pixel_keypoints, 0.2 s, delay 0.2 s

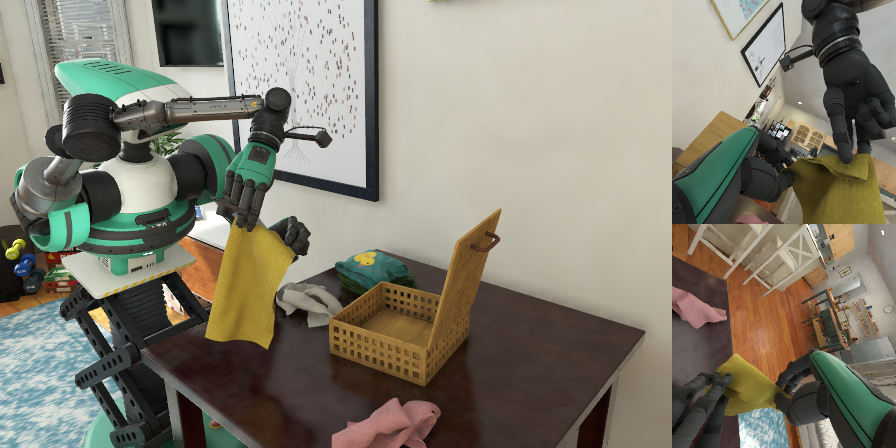R -159 -5 943, -31 90 30, -2 31 -95, 1, tips 16 42 122, 23 58 125, 6 57 124, -10 42 56, -22 42 51. L -90 42 979, 18 34 -93, -81 59 6, 0, tips 16 -39 123, 24 -53 125, 6 -54 124, -10 -41 57, -22 -41 51. Camera 1352, -3 -95 -32

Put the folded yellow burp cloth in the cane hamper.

R429397499412489496411494501t501509497i499494498m500494498r500500500l501499500 L446496499448535500456526500t501486495i498509497m500505498r499499499l500500500
